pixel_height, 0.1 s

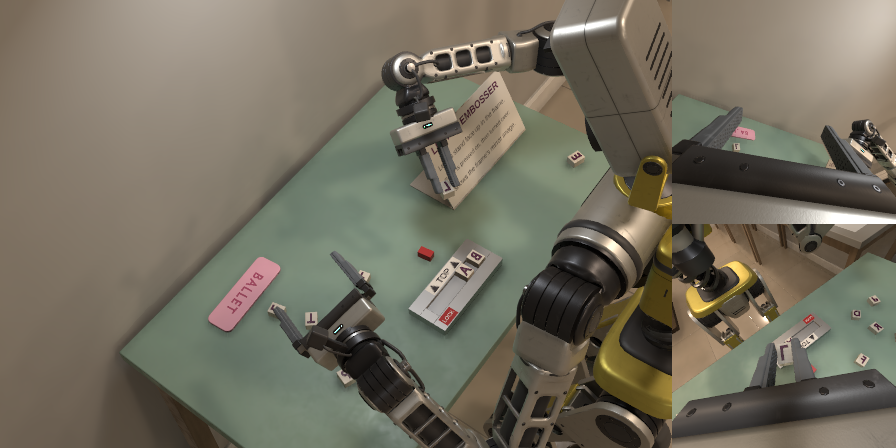R 78 1248 1001, 31 65 -69, -91 0 -41, 21. L -144 1145 734, -52 11 85, 75 -41 51, 110. Base. Camera 1445, -7 80 59, 100 9 0

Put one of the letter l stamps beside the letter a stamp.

R447213168500477500495
